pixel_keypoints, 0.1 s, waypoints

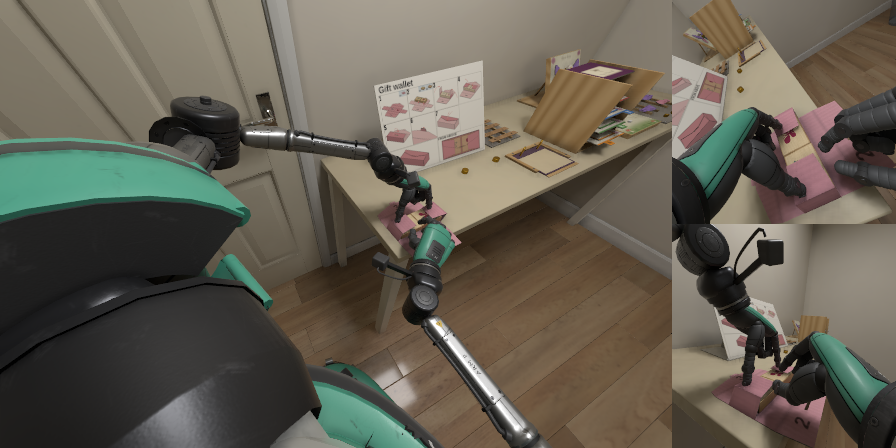R 208 9 571, 4 -26 97, 58 -78 -23, 6, tips 15 31 124, 16 62 125, 6 44 75, -9 40 66, -22 39 60. L 221 -35 635, 15 77 62, -90 36 -23, 64, tips 15 7 124, 15 -100 125, 6 -44 74, -10 -40 66, -22 -39 60. Base. Head 45 45. Camera 515, -7 -65 -75

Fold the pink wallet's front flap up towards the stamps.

R607553444585533459591516454t500499500i500500500m500500500r500500500l500500500 L581423499563488497590472502t500500500i500499499m500500500r500500500l500500500 B500500500 E499500
